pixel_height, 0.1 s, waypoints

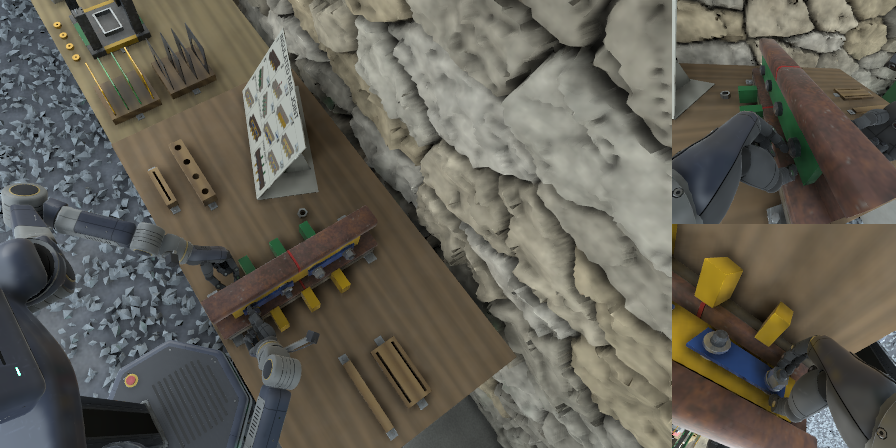R -137 1199 259, -54 21 81, 11 98 -18, 37, tips 15 21 124, 23 73 125, 6 73 126, -10 40 66, -22 40 59. L -205 1196 342, 40 71 -59, -83 0 -56, 9, tips 15 -30 124, 15 -64 126, 6 -43 74, -10 -40 66, -21 -39 60. Base. Camera 1286, 6 91 40, 100 -7 0

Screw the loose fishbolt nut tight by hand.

R254313086500500500499t499500500i500500500m500500500r500500500l500500500 L229283089500501501500t500500500i500500499m500499500r500500500l500501499 B501500500
